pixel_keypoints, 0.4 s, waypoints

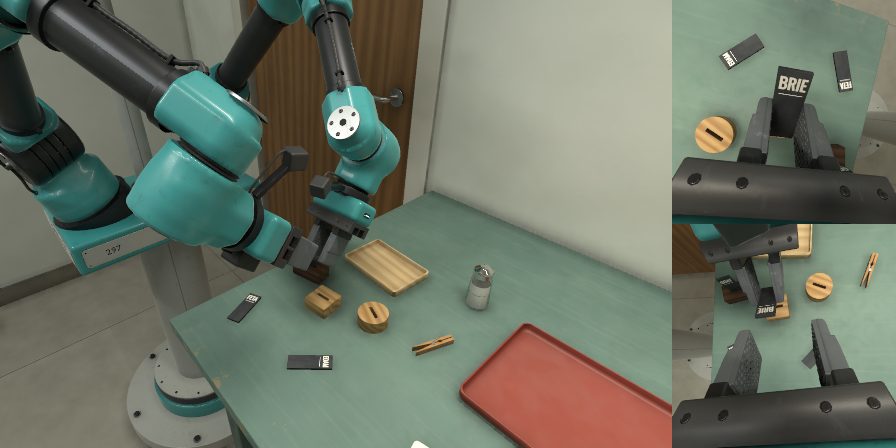R -64 32 550, 47 32 82, 75 34 -56, 50. L -24 48 653, -43 90 2, -73 -36 58, 24. Camera 1313, 0 -85 -53

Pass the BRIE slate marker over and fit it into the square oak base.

R411492540449520531482547533 L530448495488538474503551484
